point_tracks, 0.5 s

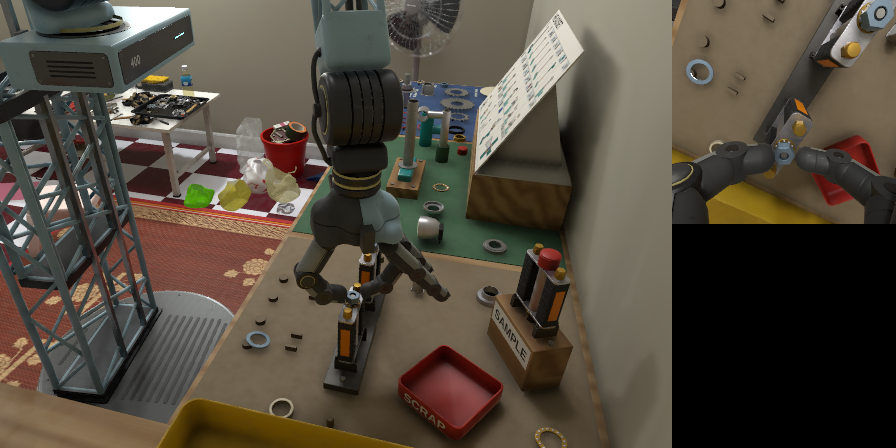R 24 103 717, -1 84 54, 97 -11 19, 18, tips 0 -21 158, 30 120 161, 0 21 160, -30 121 160. Base. Camera 1359, 0 -84 -54
0: (354.0, 224.3, 0.652)
1: (338.5, 297.3, 0.713)
2: (364.6, 293.5, 0.721)
3: (0.000, -0.021, 0.158)
4: (0.030, 0.120, 0.161)
5: (0.000, 0.021, 0.160)
6: (-0.030, 0.121, 0.160)
base: (0.000, 0.000, 0.000)

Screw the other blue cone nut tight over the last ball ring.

0: (354.4, 223.9, 0.652)
1: (341.7, 297.2, 0.713)
2: (362.2, 293.1, 0.721)
3: (0.000, -0.018, 0.157)
4: (0.030, 0.118, 0.162)
5: (0.000, 0.016, 0.158)
6: (-0.030, 0.118, 0.163)
